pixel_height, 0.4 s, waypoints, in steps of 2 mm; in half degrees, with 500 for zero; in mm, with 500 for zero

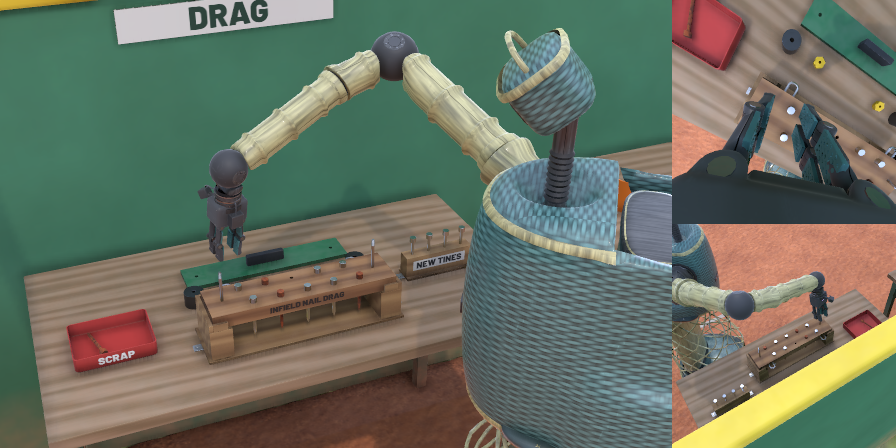R -269 1097 1755, -12 98 15, 80 1 59, 36. Camera 2116, 0 51 86, 100 0 0

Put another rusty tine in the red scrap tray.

R261256483482501486500
